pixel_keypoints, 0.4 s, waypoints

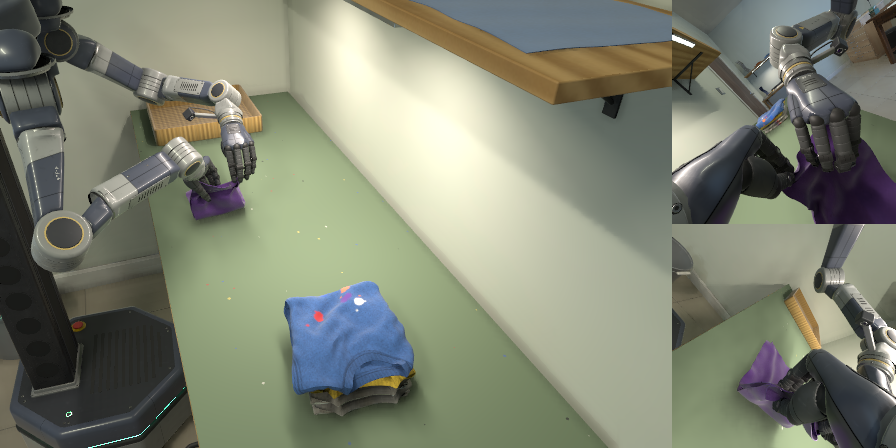R -334 -76 1368, 26 62 74, -41 -62 67, 0, tips 14 35 125, 21 50 125, 4 50 126, -13 49 122, -27 49 109. L -256 -119 1367, 11 97 21, -29 -17 94, 0, tips 15 -37 125, 20 -49 125, 5 -49 126, -13 -47 122, -28 -49 110. Base. Camera 1563, 1 -83 -56

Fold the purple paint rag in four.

R346394514368449511367445507t503523492i499489495m501493496r501498499l500500500 L393353510399423510400424510t503478492i500511496m500506496r500500500l500499500 B500500500
